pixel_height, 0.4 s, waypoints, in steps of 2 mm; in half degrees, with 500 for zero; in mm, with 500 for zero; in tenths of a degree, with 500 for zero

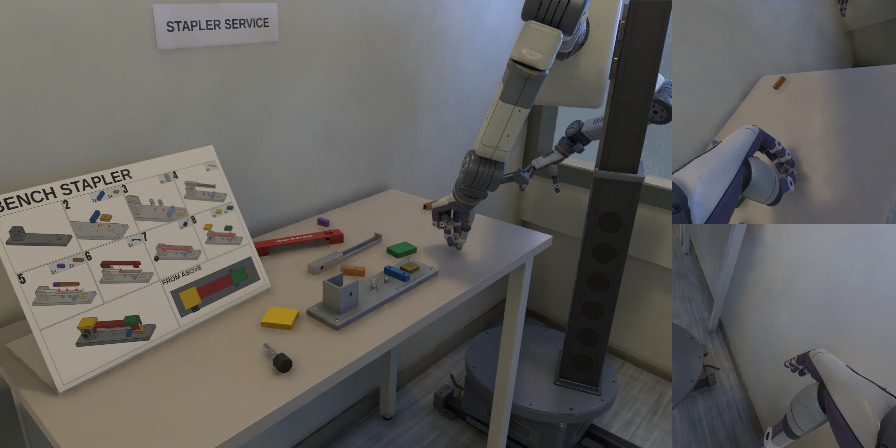R 710 630 1861, 0 100 0, -98 0 17, 96, tips 15 -12 123, 21 106 124, 4 106 125, -13 107 122, -28 104 102. L 267 510 1142, 0 100 0, 26 0 -97, 7, tips 15 -34 124, 24 -56 126, 6 -55 125, -9 -40 60, -21 -40 54. Base. Camera 1339, 0 38 93, 100 0 0

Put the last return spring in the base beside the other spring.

R539188355 L441233432501497500493t501490497i498507498m500504498r499499496l500499497 B500500500
